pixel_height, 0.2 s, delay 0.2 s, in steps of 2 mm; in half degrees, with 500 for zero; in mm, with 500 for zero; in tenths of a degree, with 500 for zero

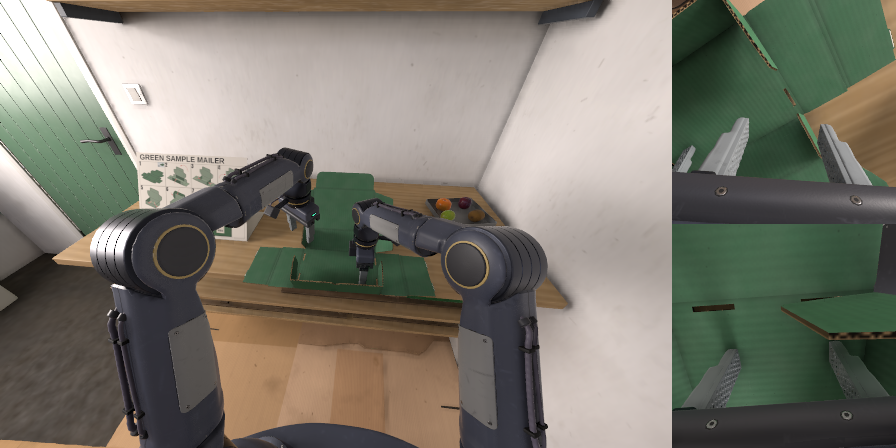R 88 551 473, 0 100 0, -6 0 -100, 80. L -98 426 511, -2 99 14, -76 -11 64, 62. Base. Camera 1415, 1 61 79, 100 -1 0

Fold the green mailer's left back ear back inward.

R361273425501500500501 L299225496497466495490 B500500500
